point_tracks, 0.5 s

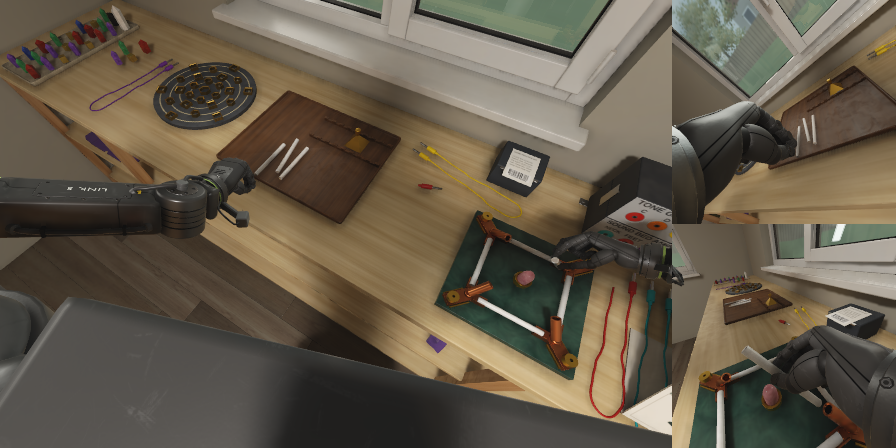R 466 76 606, -71 49 51, -23 -84 48, 7, tips 13 29 105, 20 48 106, 5 49 105, -8 35 48, -18 35 43. L -187 -82 625, 7 18 98, -20 97 -16, 0, tips 13 -35 105, 20 -42 105, 6 -42 105, -8 -35 51, -18 -34 47. Base. Head 12 60. Camera 695, 0 -50 -87
0: (630.6, 232.4, 0.545)
1: (563.6, 265.6, 0.600)
2: (555.8, 253.8, 0.613)
3: (0.013, 0.029, 0.105)
4: (0.020, 0.048, 0.106)
5: (0.005, 0.049, 0.105)
6: (-0.008, 0.035, 0.048)
7: (-0.018, 0.035, 0.043)
10: (222.3, 163.4, 0.508)
11: (246.3, 189.2, 0.624)
12: (248.6, 180.4, 0.627)
13: (0.013, -0.035, 0.105)
14: (0.020, -0.042, 0.105)
15: (0.006, -0.042, 0.105)
16: (-0.008, -0.035, 0.051)
17: (-0.018, -0.034, 0.047)
base: (0.000, 0.000, 0.000)
head: (0.211, 1.047)

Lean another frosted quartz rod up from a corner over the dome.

0: (631.0, 233.5, 0.551)
1: (563.6, 264.7, 0.607)
2: (557.8, 256.1, 0.617)
3: (0.014, 0.038, 0.102)
4: (0.019, 0.043, 0.104)
5: (0.005, 0.046, 0.104)
10: (222.3, 163.5, 0.508)
11: (246.3, 189.3, 0.624)
12: (248.6, 180.5, 0.627)
13: (0.013, -0.039, 0.103)
14: (0.019, -0.040, 0.105)
15: (0.005, -0.040, 0.104)
16: (-0.008, -0.035, 0.050)
